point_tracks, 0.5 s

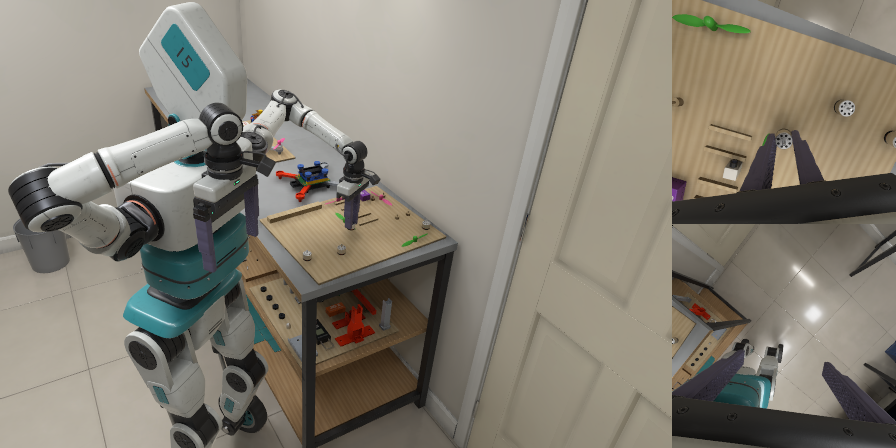R -206 45 1057, -3 84 54, -46 47 -75, 128. L 51 -5 1790, -3 84 54, -54 45 -72, 26. Base. Camera 1020, 3 -84 -54
0: (226.4, 193.0, 0.992)
1: (252.6, 227.8, 1.113)
2: (207.2, 265.2, 1.002)
10: (351.9, 190.4, 1.725)
11: (346.7, 224.6, 1.773)
12: (353.8, 218.5, 1.807)
base: (0.000, 0.000, 0.000)

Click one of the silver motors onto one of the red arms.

0: (226.2, 192.9, 0.992)
1: (252.5, 227.7, 1.113)
2: (207.1, 265.2, 1.001)
10: (328.5, 175.5, 1.795)
11: (326.2, 207.2, 1.852)
12: (328.9, 204.6, 1.868)
